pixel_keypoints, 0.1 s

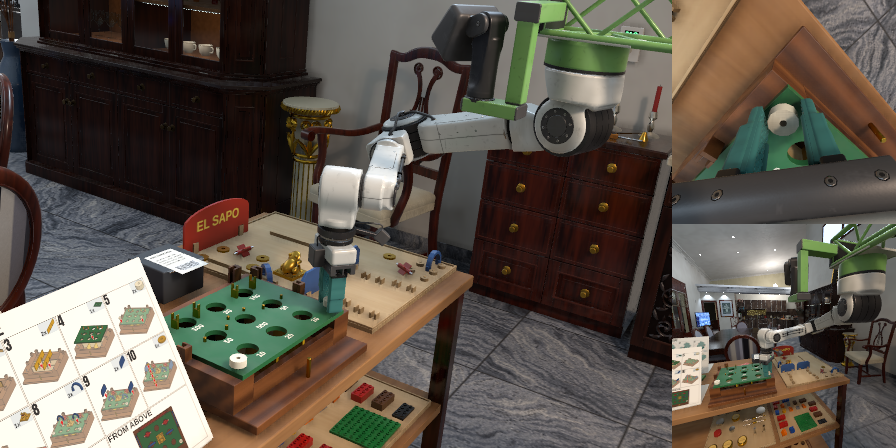R -10 145 1392, -8 93 35, 36 35 -86, 34. Base. Camera 720, 8 -93 -35

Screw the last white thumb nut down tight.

R498525500484604495504620505
